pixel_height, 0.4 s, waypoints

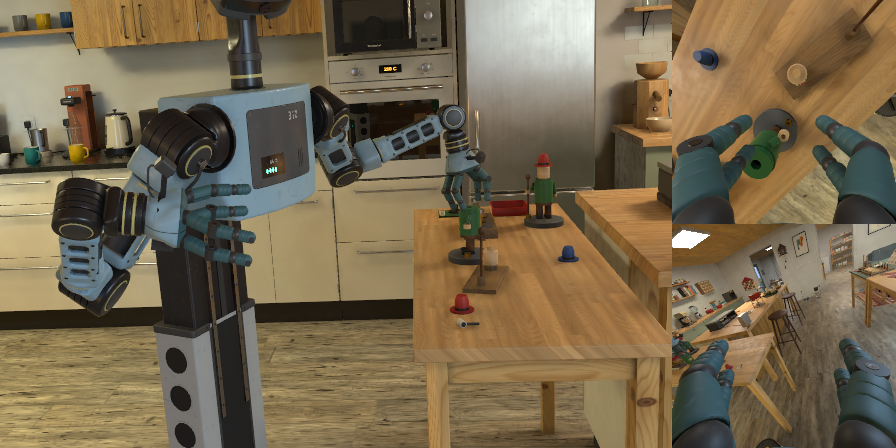R -149 241 1088, 96 19 18, 11 33 -94, 112, tips 19 -66 131, 19 66 131, -19 66 131, -19 -66 131. L 318 421 1996, 19 98 -4, -84 14 -52, 65, tips 19 40 131, 19 -41 131, -19 -40 131, -19 41 131. Base. Camera 599, -1 22 97, 100 7 0

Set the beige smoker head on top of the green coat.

R241222359500500500500 L470213155486426479501i500500500m500500500r500500500 B500500500
